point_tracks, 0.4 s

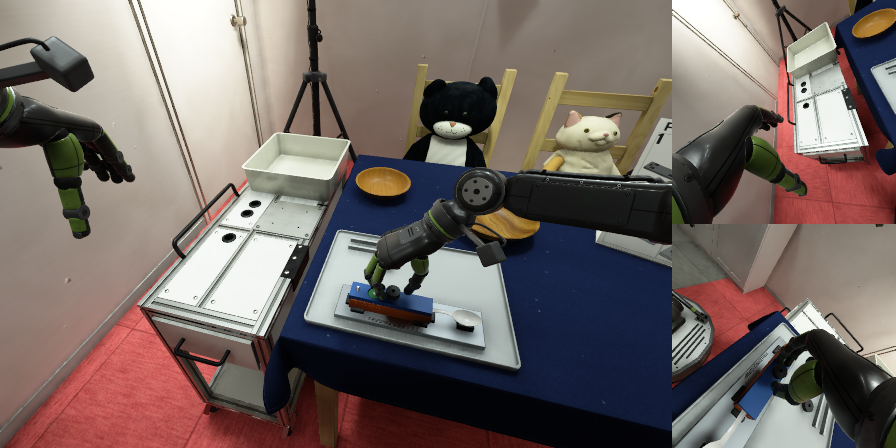R 106 116 550, 1 78 62, -100 1 0, 31, tips 15 24 124, 24 70 125, 6 70 125, -10 40 66, -22 39 60. L -293 -33 389, 0 77 63, 12 63 -77, 96, tips 15 12 123, 21 -106 124, 4 -106 125, -13 -107 122, -28 -104 102. Base. Camera 517, 0 -77 -63
0: (403.0, 237.5, 0.475)
1: (408.5, 287.9, 0.550)
2: (379.9, 288.1, 0.550)
3: (0.015, 0.024, 0.124)
4: (0.024, 0.070, 0.125)
5: (0.006, 0.070, 0.125)
6: (-0.010, 0.040, 0.066)
7: (-0.022, 0.039, 0.060)
10: (47.1, 99.1, 0.313)
11: (79.5, 226.0, 0.345)
12: (122.1, 173.7, 0.434)
13: (0.015, 0.012, 0.123)
14: (0.021, -0.106, 0.124)
15: (0.004, -0.106, 0.125)
16: (-0.013, -0.107, 0.122)
17: (-0.028, -0.104, 0.102)
base: (0.000, 0.000, 0.000)

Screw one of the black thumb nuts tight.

0: (402.6, 237.4, 0.475)
1: (401.6, 279.6, 0.565)
2: (385.8, 296.4, 0.536)
7: (-0.021, 0.039, 0.060)
10: (47.2, 99.3, 0.313)
11: (79.4, 226.1, 0.345)
12: (122.1, 173.8, 0.434)
